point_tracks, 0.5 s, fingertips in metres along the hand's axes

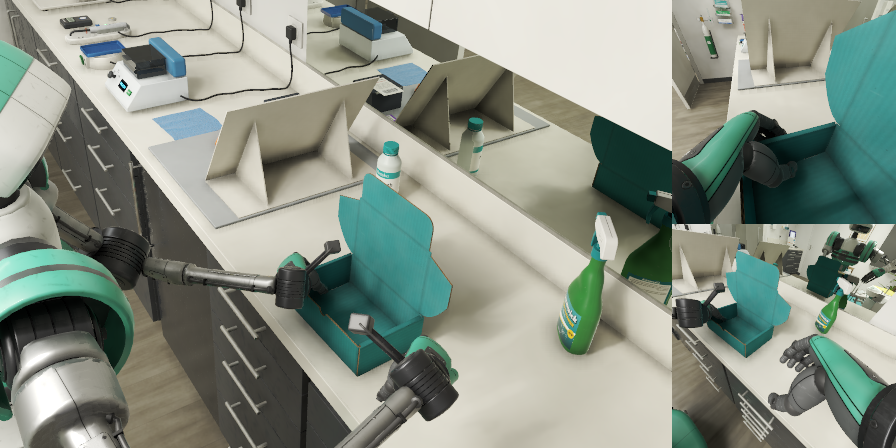R 88 227 999, -33 55 77, 60 -51 62, 50, tips 15 14 124, 21 79 125, 4 80 125, -13 79 122, -27 81 110. L -39 120 1420, 44 41 80, 54 59 -60, 28, tips 15 -25 124, 21 -68 125, 4 -68 125, -12 -69 121, -27 -71 109. Base. Camera 956, 5 -82 -58
0: (431.4, 344.9, 0.906)
1: (381.6, 394.6, 0.977)
2: (407.9, 363.4, 1.020)
3 thumb: (0.015, 0.014, 0.124)
4 index: (0.021, 0.079, 0.125)
5 middle: (0.004, 0.080, 0.125)
6 ring: (-0.013, 0.079, 0.122)
7 little: (-0.027, 0.081, 0.110)
10: (287.4, 259.6, 1.324)
11: (322.3, 288.5, 1.405)
12: (310.2, 273.8, 1.434)
13 thumb: (0.015, -0.025, 0.124)
14 index: (0.021, -0.068, 0.125)
15 middle: (0.004, -0.068, 0.125)
16 ring: (-0.012, -0.069, 0.121)
17 little: (-0.027, -0.071, 0.109)
base: (0.000, 0.000, 0.000)

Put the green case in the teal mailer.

0: (431.6, 344.8, 0.907)
1: (381.8, 394.5, 0.977)
2: (408.1, 363.3, 1.021)
3 thumb: (0.015, 0.015, 0.124)
5 middle: (0.004, 0.079, 0.125)
6 ring: (-0.013, 0.080, 0.122)
10: (280.8, 233.2, 1.286)
11: (316.6, 265.3, 1.367)
12: (304.9, 250.2, 1.396)
